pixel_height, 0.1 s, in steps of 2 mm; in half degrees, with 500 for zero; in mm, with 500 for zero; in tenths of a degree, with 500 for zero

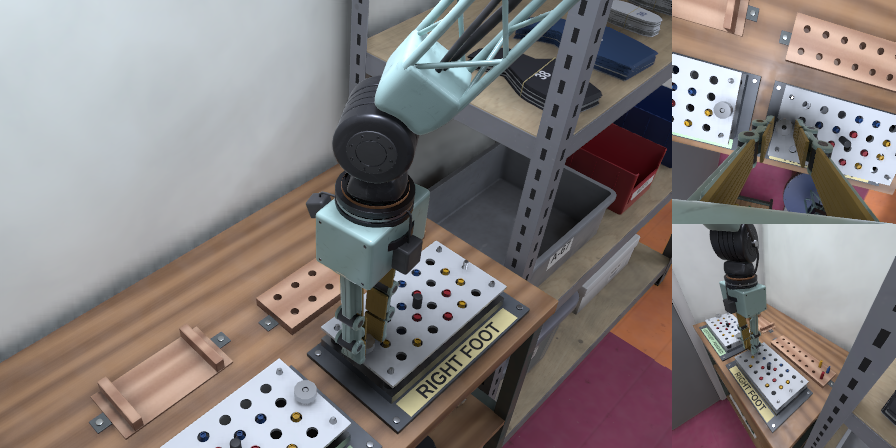R 50 753 598, 0 100 0, 62 0 78, 37. Base. Camera 1688, 1 68 74, 100 -1 0

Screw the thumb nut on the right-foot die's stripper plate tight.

R364334467500500500488 B500500500
